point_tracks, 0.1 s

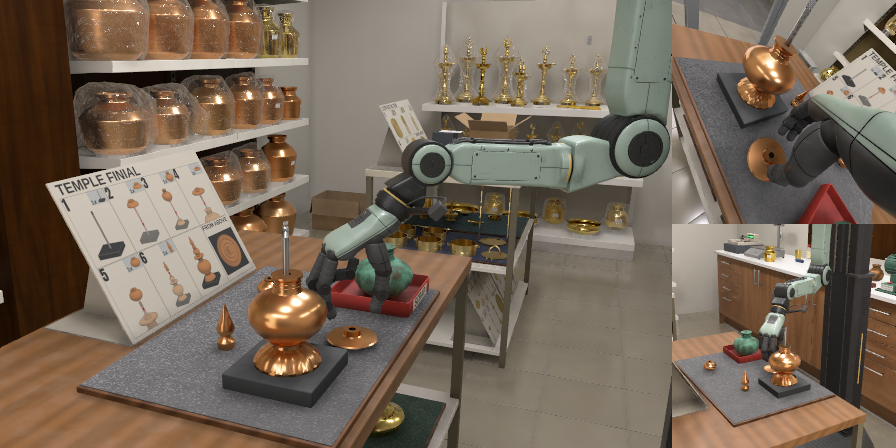R 27 132 1044, 0 97 26, -98 4 -17, 56, tips 20 19 149, 30 93 150, 9 94 150, -14 49 79. Camera 476, 1 -97 -26
0: (352.2, 233.3, 1.013)
1: (373.9, 302.3, 1.051)
2: (328.6, 305.2, 1.038)
3: (0.020, 0.019, 0.149)
4: (0.030, 0.093, 0.150)
5: (0.009, 0.094, 0.150)
6: (-0.014, 0.049, 0.079)

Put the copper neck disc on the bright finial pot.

0: (352.7, 236.6, 1.014)
1: (374.0, 305.5, 1.051)
2: (329.2, 308.3, 1.038)
3: (0.020, 0.020, 0.149)
4: (0.031, 0.093, 0.150)
5: (0.009, 0.093, 0.150)
6: (-0.014, 0.049, 0.080)
